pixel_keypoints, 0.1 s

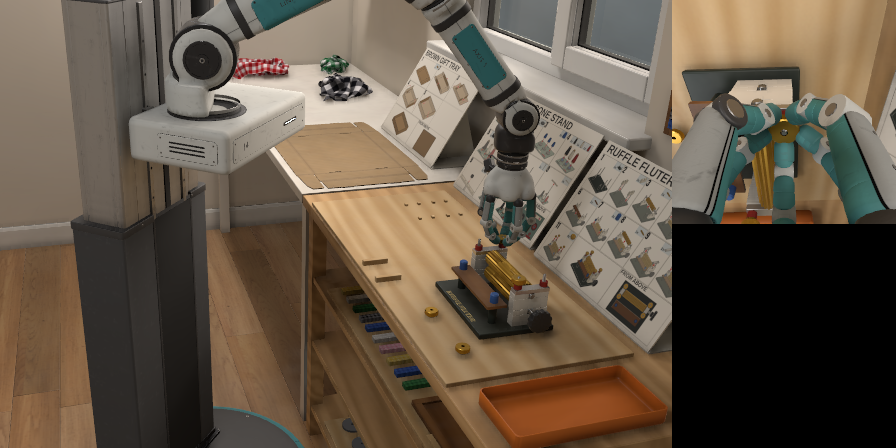R 338 24 1641, -2 92 39, 76 27 -59, 20, tips 0 -17 146, 16 -7 146, 11 15 146, -11 15 146, -17 -6 146. Base. Camera 792, 3 -92 -40

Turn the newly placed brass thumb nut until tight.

R672433499661512499669519500t500512493i485507490m489485489r510484490l516506490 B500500500
